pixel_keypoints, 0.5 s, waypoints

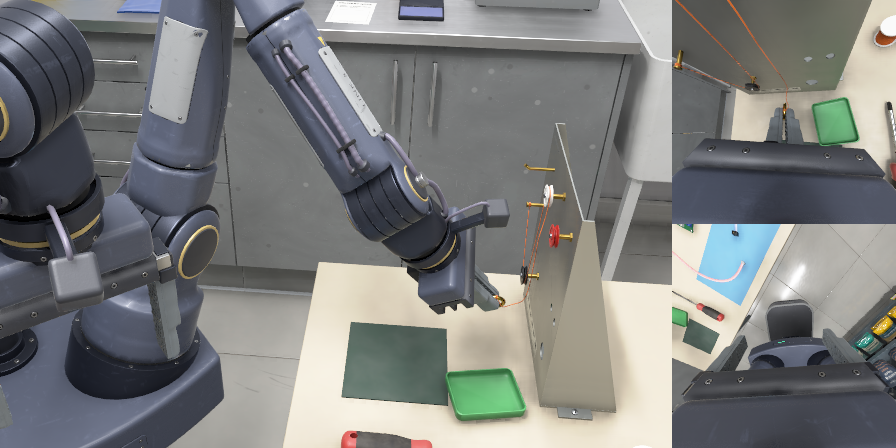R -176 103 543, -1 82 58, -84 31 -45, 110. L 185 90 940, 60 51 62, -12 82 -56, 4. Camera 717, 0 -82 -58

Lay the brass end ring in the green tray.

R217513500337665500158775500 L588488474639578476640557473
